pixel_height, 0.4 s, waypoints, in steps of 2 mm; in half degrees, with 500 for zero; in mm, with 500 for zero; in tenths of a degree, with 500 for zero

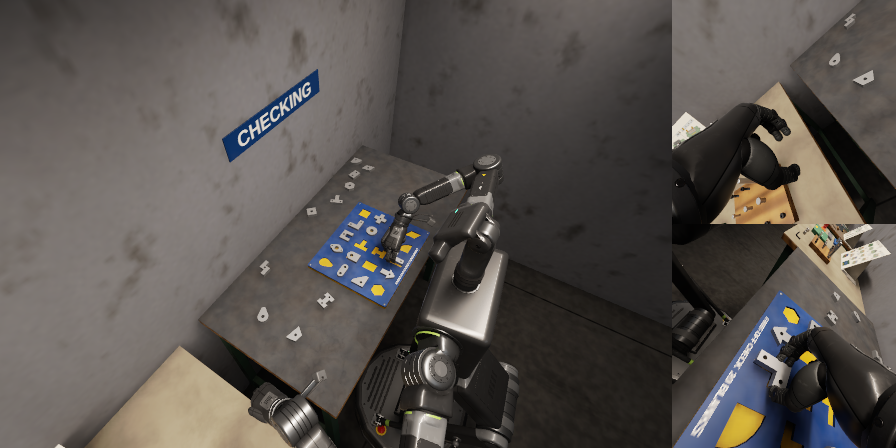R 199 1157 822, 0 100 0, -54 0 -84, 34, tips 15 21 124, 24 70 125, 6 70 125, -10 43 56, -22 42 51. L -179 983 238, 0 100 0, 81 0 -59, 44, tips 15 -17 124, 24 -76 125, 7 -76 125, -10 -40 66, -21 -39 59. Base. Camera 2050, -2 76 65, 100 3 0

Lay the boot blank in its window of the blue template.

R394254446500500500485t502525493i499487497m500488496r500500500l500500500 L276405534500500500499t500501500m500500500r500500500l500500500 B500500500
